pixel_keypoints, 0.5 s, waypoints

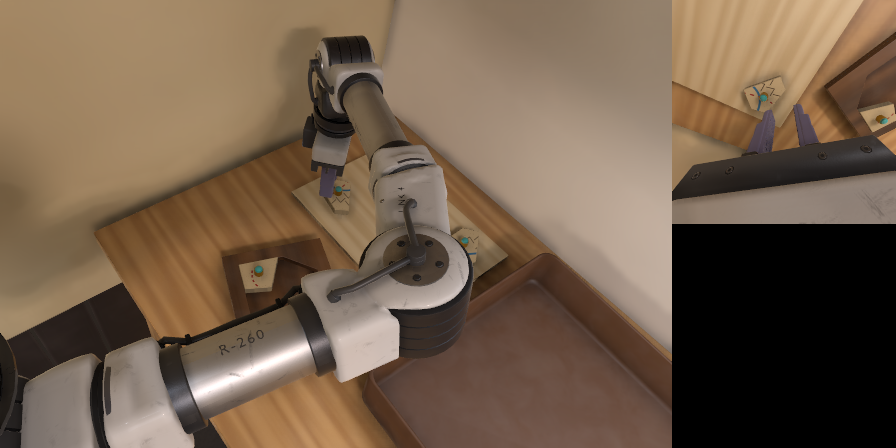R -12 -68 892, -10 62 78, -18 76 -63, 28. Base. Camera 1530, 10 -62 -78

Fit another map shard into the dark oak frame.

R509347537504414533500445535
